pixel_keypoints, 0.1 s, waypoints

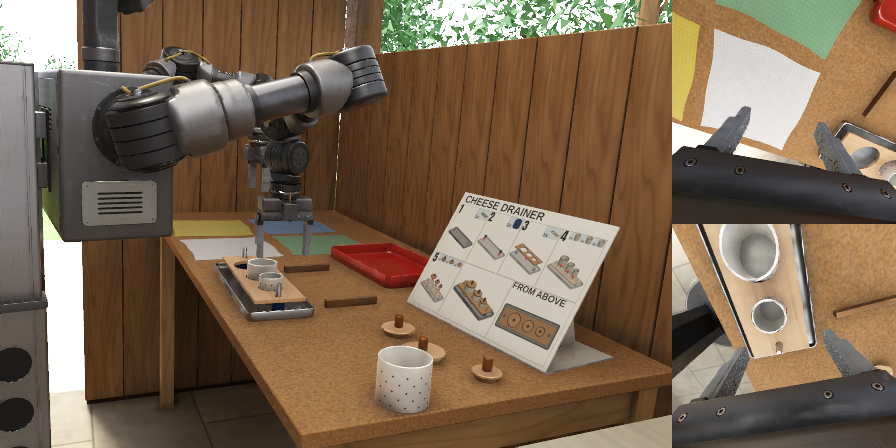R -116 60 1343, -6 98 20, 93 -2 36, 93. L -231 -113 1830, -6 98 20, 53 19 -82, 80. Base. Camera 458, 6 -98 -19

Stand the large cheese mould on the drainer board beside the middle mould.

R459465467428550466483546469 L424382500430446500415439500 B500500500
